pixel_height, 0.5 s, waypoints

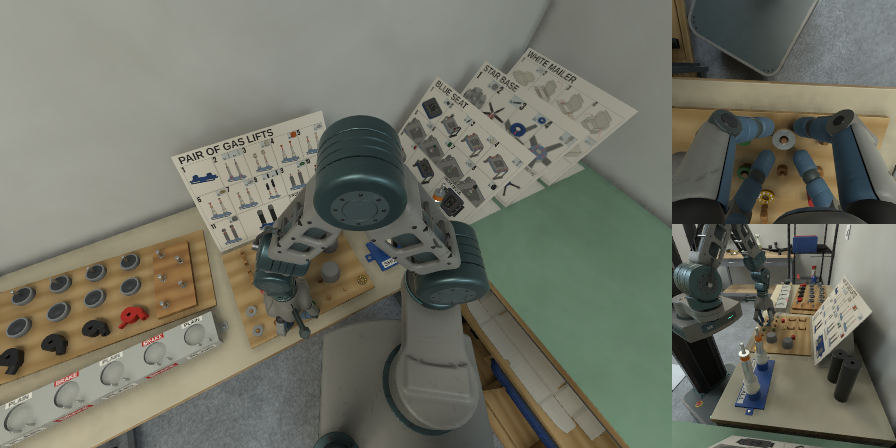R -108 753 221, 1 100 0, -96 1 27, 38, tips 0 -28 158, 28 0 158, 0 29 158, -28 0 157. Base. Head 1 57. Camera 789, 0 84 55, 100 0 0

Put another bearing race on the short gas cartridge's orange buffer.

R293312026500500501489t500505500i495500500m500495500r504500500 B500500500 E500500
